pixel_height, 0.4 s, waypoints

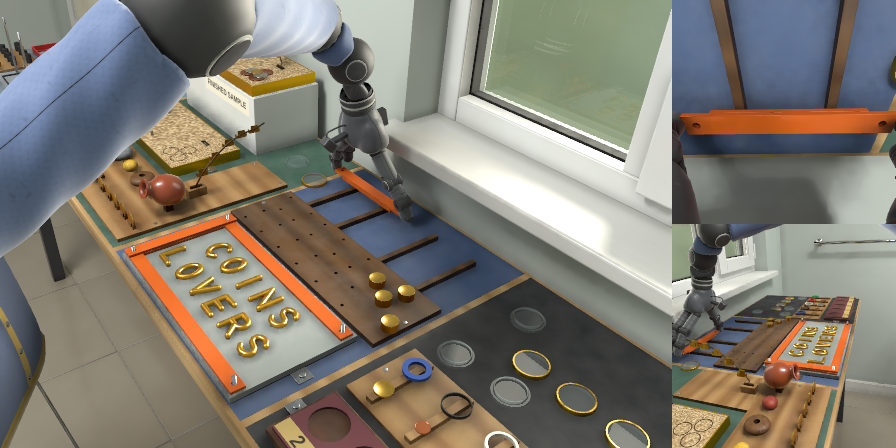R 85 606 1051, 20 97 14, -52 -2 85, 152, tips 0 -104 170, 15 108 166, -15 112 163. Base. Camera 623, 1 55 84, 100 -2 0

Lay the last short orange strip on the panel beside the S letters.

R370179046499490501500t500506503i500492505m500500500 B500500500
